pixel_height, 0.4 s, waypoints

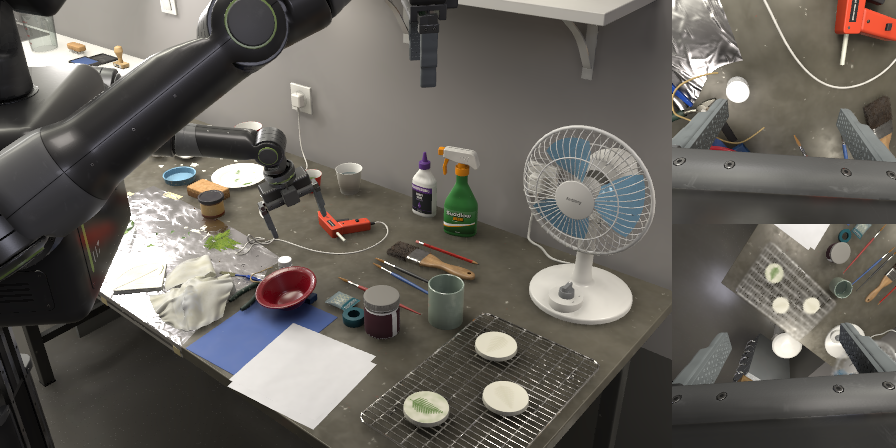R 103 322 1001, 0 100 0, -3 0 100, 110. L -128 827 1470, 21 97 15, 91 -25 32, 110. Camera 945, -3 50 87, 100 5 0

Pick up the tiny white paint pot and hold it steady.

R421063623 L285231101478451519500
